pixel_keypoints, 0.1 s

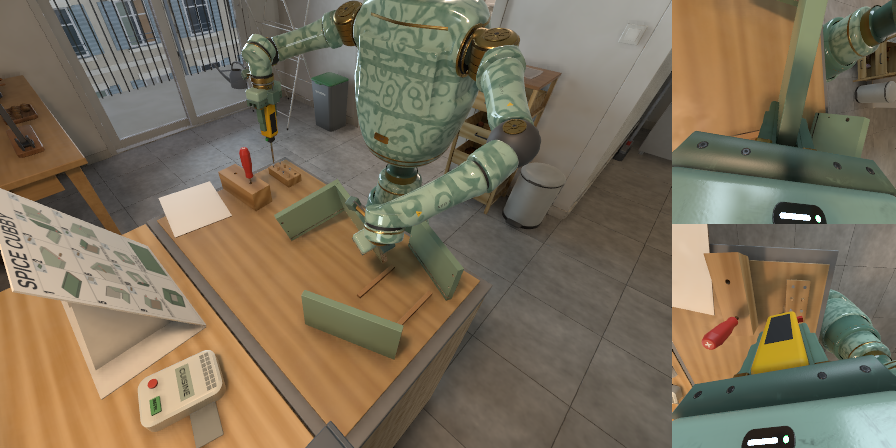R -216 -321 1037, -1 73 69, 50 -59 63, 42. L 98 41 822, 2 20 98, 86 -50 8, 16. Base. Camera 704, -1 -73 -68

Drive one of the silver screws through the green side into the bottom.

R440295519440355521449346515 L542510499540519499534525500 B500500500
